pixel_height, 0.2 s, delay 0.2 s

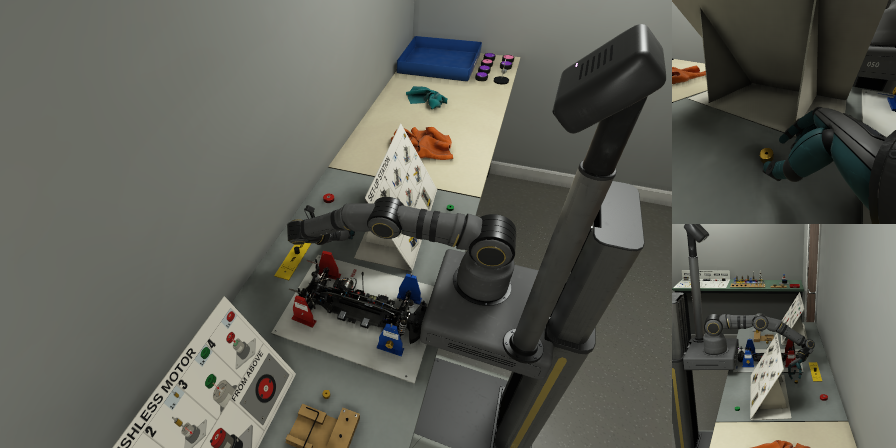R -34 1037 1063, 16 71 69, 97 0 -23, 20, tips 13 16 105, 13 62 105, 6 36 62. Base. Camera 1066, -4 68 73, 100 6 0

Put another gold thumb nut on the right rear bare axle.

R345233012500500500499t500500500i500500500m500500501 B500500500
